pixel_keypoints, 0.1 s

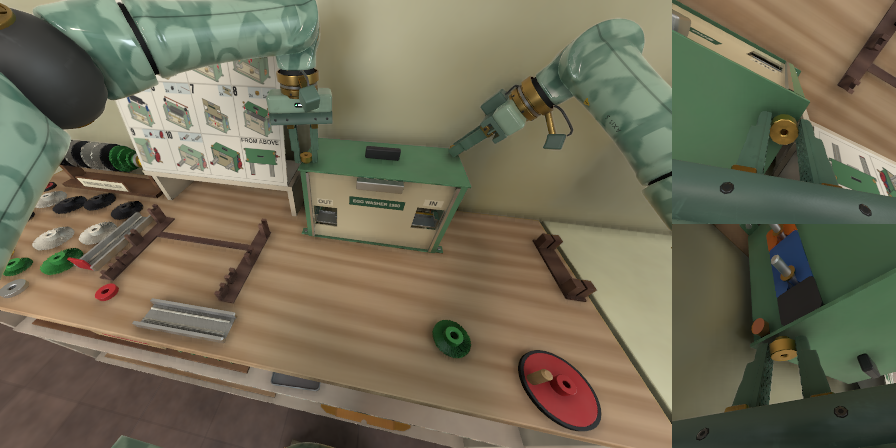R 270 -169 495, -48 33 81, -59 57 -58, 24. L -63 -144 474, 0 71 71, -100 5 -5, 25. Base. Head 11 45. Camera 454, 0 -71 -71

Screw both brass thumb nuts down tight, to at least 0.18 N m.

R677329466626381488615387511 L464302499462395510479398488
